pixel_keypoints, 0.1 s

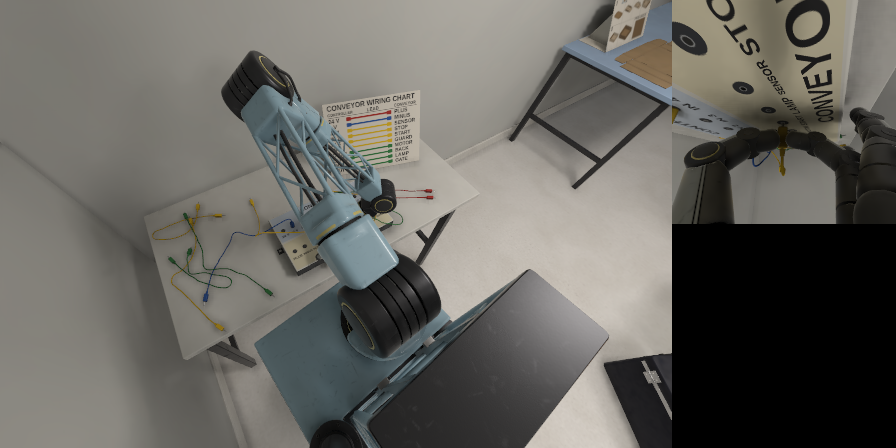R -43 39 1046, -68 45 58, 11 84 -53, 6, tips 0 -17 157, 30 95 176, 0 12 160, -30 94 176. Base. Head -37 58. Camera 970, 0 -53 -85

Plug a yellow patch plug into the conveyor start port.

R510493505487513502488518507t500507495i500496502m500488494r500496502 B500500500
